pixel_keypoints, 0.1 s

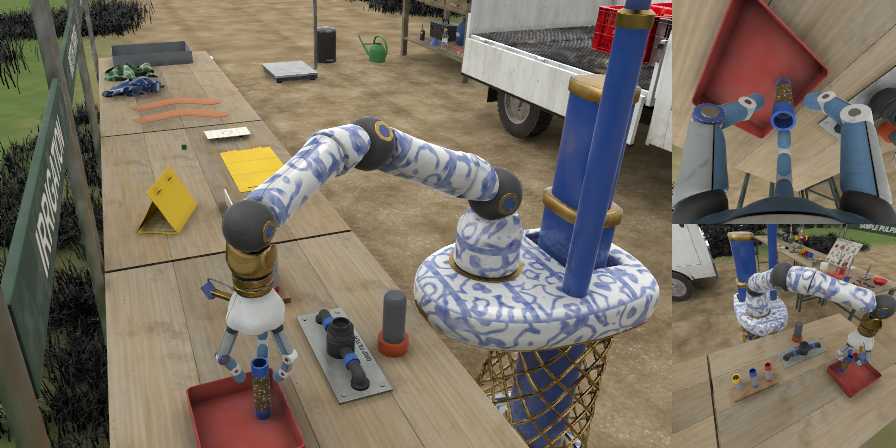R -120 225 945, 0 89 46, 86 -24 45, 51, tips 0 -34 147, 30 17 147, -29 17 146. Base. Camera 743, 0 -89 -46

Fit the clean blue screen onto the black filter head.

R418590487403697488442675487t500500500i500500500m500500500 B500500500
